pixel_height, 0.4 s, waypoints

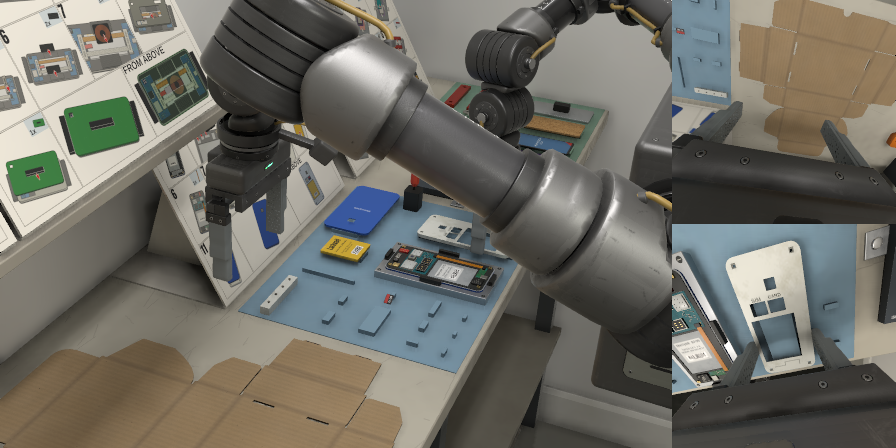R 263 801 1424, 0 100 0, 42 0 91, 74. L -77 608 1038, 0 100 0, -43 0 -90, 110. Base. Camera 823, 2 49 87, 100 -4 0

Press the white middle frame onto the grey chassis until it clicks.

R476229053500499500490
